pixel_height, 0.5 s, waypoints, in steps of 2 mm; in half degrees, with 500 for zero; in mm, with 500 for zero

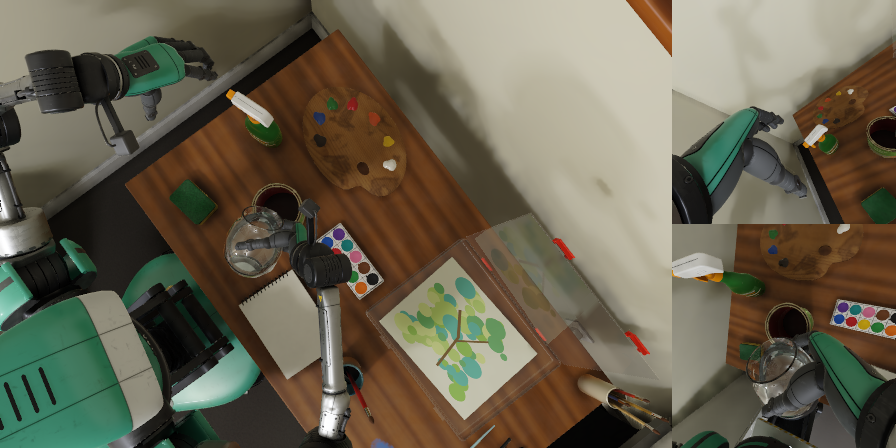R -144 1001 45, -91 42 4, 40 83 40, 96, tips 16 -8 124, 21 106 124, 4 109 124, -13 107 121, -28 99 105. L -242 805 263, 0 100 0, -80 0 -60, 96, tips 15 12 123, 21 -106 124, 4 -106 125, -13 -107 122, -28 -104 102. Camera 1980, 1 100 7, 100 -1 0

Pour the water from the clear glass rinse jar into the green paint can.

R257234489490501505491t502547500i499474505m501485502r501494501 L179092587
